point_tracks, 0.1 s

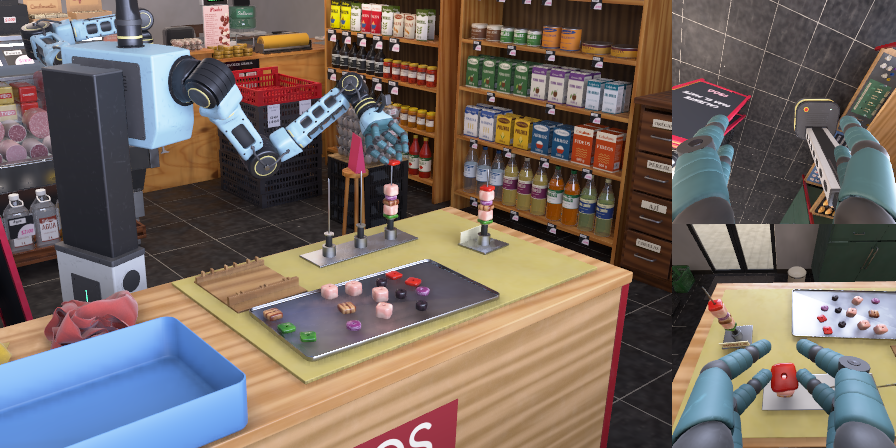R 148 -176 1969, 46 81 -36, -80 21 -56, 25, tips 19 -21 131, 19 21 131, -19 22 131, -19 -22 131. L -593 -417 2458, 0 94 34, 84 18 -51, 112, tips 19 66 131, 19 -66 131, -19 -66 131, -19 66 131. Base. Camera 751, 0 -94 -34
0: (371.0, 116.6, 2.012)
1: (400.4, 151.7, 1.982)
2: (386.8, 154.5, 1.957)
3: (0.019, -0.021, 0.131)
4: (0.019, 0.021, 0.131)
5: (-0.019, 0.022, 0.131)
6: (-0.019, -0.022, 0.131)
10: (143.4, 51.6, 2.417)
11: (161.8, 92.4, 2.424)
12: (131.9, 88.3, 2.492)
13: (0.019, 0.066, 0.131)
14: (0.019, -0.066, 0.131)
15: (-0.019, -0.066, 0.131)
16: (-0.019, 0.066, 0.131)
base: (0.000, 0.000, 0.000)

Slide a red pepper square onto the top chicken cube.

0: (370.3, 125.6, 2.021)
1: (399.7, 160.6, 1.991)
2: (386.0, 163.6, 1.965)
5: (-0.019, 0.015, 0.129)
6: (-0.019, -0.014, 0.129)
10: (143.4, 51.6, 2.417)
11: (161.8, 92.3, 2.424)
12: (131.8, 88.3, 2.492)
